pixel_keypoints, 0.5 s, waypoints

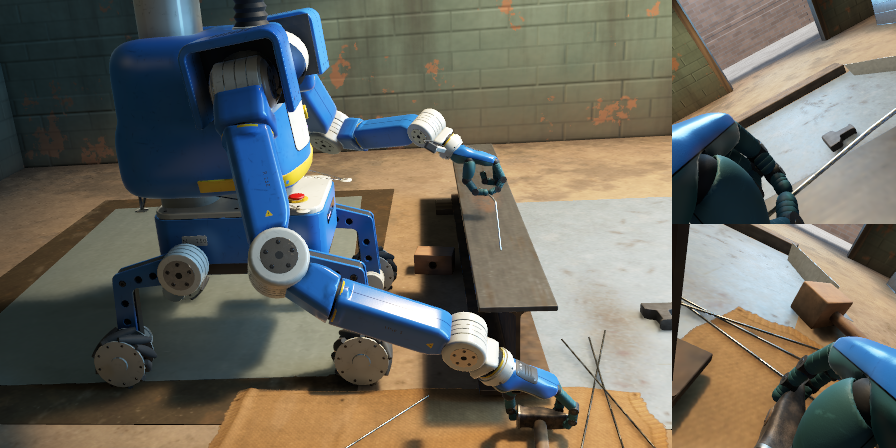R 344 327 1248, 19 79 58, 96 -3 -27, 63, tips 14 9 125, 23 77 125, 0 96 125. L 360 -63 1697, 24 97 2, -96 24 16, 0, tips 18 -38 106, 19 -51 108, 6 -45 63. Base. Camera 784, -8 -94 -33

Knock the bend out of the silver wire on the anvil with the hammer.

R694650451676725452717727456t504540491i497481496m504477498 L640384500648460500656457500t501491495i502509494m500500500 B500500500
